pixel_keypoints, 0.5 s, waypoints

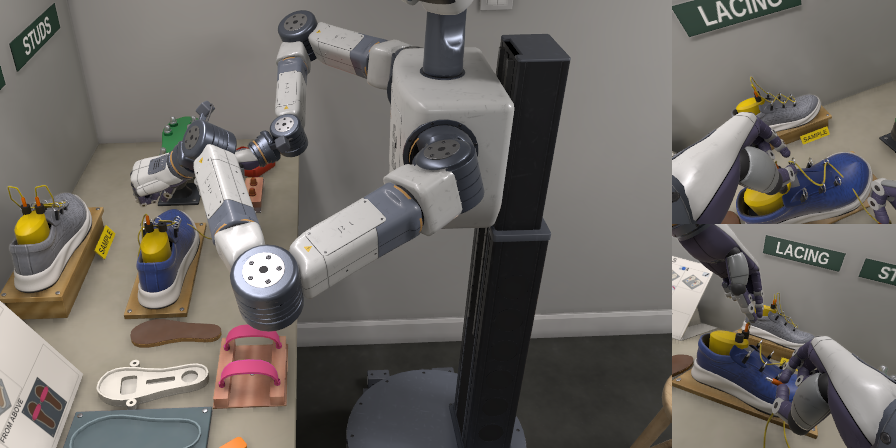R -266 -46 1452, -39 92 4, -90 -37 -24, 0, tips 18 35 106, 20 51 108, 6 45 65, -10 42 58, -22 41 53. L -346 -55 1337, -14 53 84, 99 9 11, 4, tips 15 -33 124, 16 -60 125, 7 -43 74, -10 -40 66, -21 -39 60. Base. Camera 870, -1 -84 -54

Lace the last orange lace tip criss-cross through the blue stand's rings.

R378407517353480524343470527t500503498i500495497m500499500r500500500l500500500 L331404561343470548328469549t500500500i500500500m500500500r500500500l500500500
